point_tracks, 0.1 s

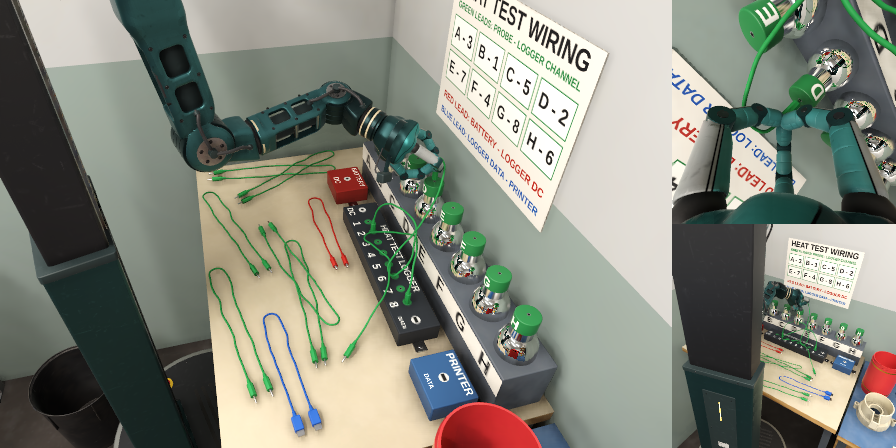R 201 -113 1000, 76 44 48, -40 -28 87, 0, tips 0 -10 139, 4 2 136, -9 5 139. Base. Camera 797, 1 -76 -65
0: (392.6, 136.5, 0.942)
1: (437.1, 168.2, 0.991)
2: (431.4, 166.4, 1.009)
3: (0.000, -0.010, 0.139)
4: (0.004, 0.002, 0.136)
5: (-0.009, 0.005, 0.139)
base: (0.000, 0.000, 0.000)

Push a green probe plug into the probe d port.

0: (392.8, 137.4, 0.943)
1: (439.2, 169.8, 0.986)
2: (429.4, 166.7, 1.016)
3: (0.000, 0.012, 0.120)
4: (-0.017, -0.010, 0.112)
5: (0.016, -0.009, 0.111)
